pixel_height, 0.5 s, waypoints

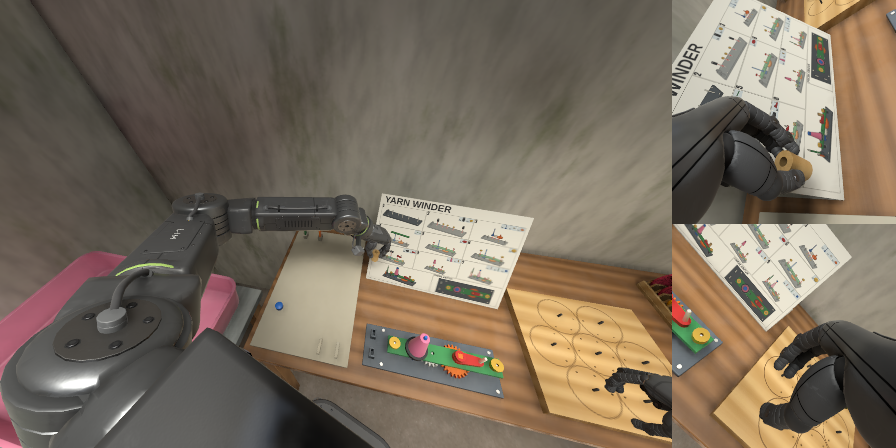R 494 487 44, 0 100 1, 7 -1 100, 33, tips 12 16 104, 20 62 105, 5 62 105, -9 34 55, -18 33 50. L 117 533 394, 0 100 1, -96 0 -27, 14, tips 12 -25 104, 20 -50 105, 5 -52 105, -9 -36 47, -18 -35 43. Base. Camera 700, 0 72 70, 100 0 0

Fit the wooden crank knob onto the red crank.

R627404213500500500501t500500500i500500500m500500500r500500499l500500500 L439313154501500499486t501489497i498504498m500506497r500501500l500500500 B500500500
